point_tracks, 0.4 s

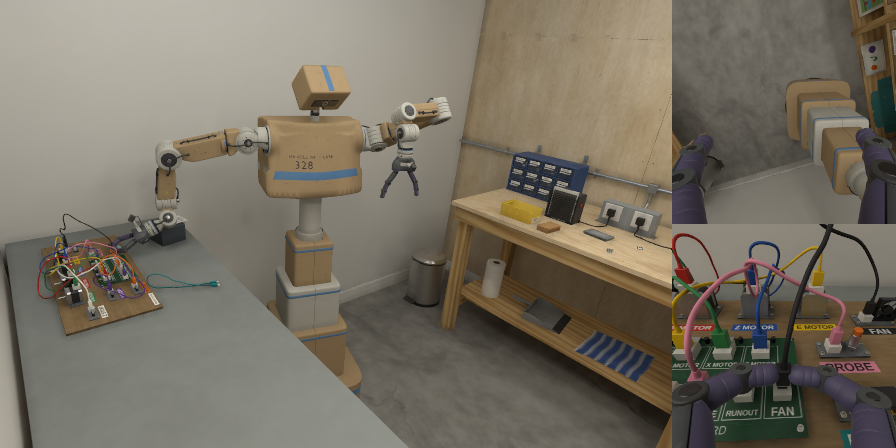R -848 99 1632, -79 50 -35, -55 -34 76, 6, tips 0 -12 130, 0 11 130. L 249 -118 1688, -6 92 38, -94 8 -34, 126, tips 0 75 146, 0 -74 147. Base. Camera 814, 6 -92 -38
0: (139.8, 232.9, 1.673)
1: (110.2, 250.7, 1.622)
2: (109.1, 247.9, 1.642)
3: (0.000, -0.012, 0.130)
4: (0.000, 0.011, 0.130)
10: (402.7, 162.5, 1.642)
11: (382.1, 193.6, 1.663)
12: (415.4, 191.6, 1.713)
13: (0.000, 0.075, 0.146)
14: (0.000, -0.074, 0.147)
base: (0.000, 0.000, 0.000)

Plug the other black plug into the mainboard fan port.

0: (140.0, 234.0, 1.676)
1: (110.3, 251.4, 1.627)
2: (109.4, 249.3, 1.642)
3: (0.000, 0.004, 0.116)
4: (0.000, -0.011, 0.117)
10: (402.7, 162.5, 1.642)
11: (382.1, 193.6, 1.663)
12: (415.3, 191.6, 1.713)
